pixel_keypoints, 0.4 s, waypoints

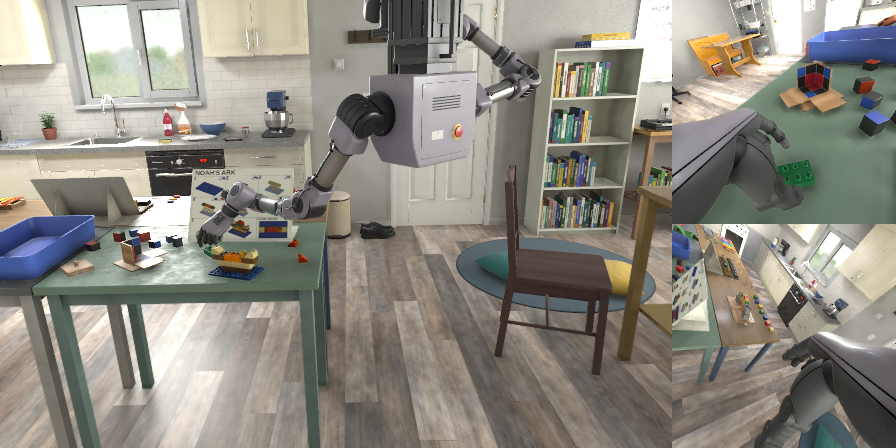R 363 -524 1883, 3 95 31, -63 -22 75, 96, tips 15 -12 123, 26 105 124, 5 106 125, -16 106 122, -40 102 103. L -464 68 1821, -24 76 60, 67 -32 67, 34, tips 15 -12 124, 23 -80 126, 5 -43 74, -11 -40 66, -27 -38 59. Base. Camera 668, -3 -95 -31

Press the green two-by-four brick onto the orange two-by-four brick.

R594244500 L377489501381522503367532499t500500500i500500500m500500500r500500499l500500500 B500500500
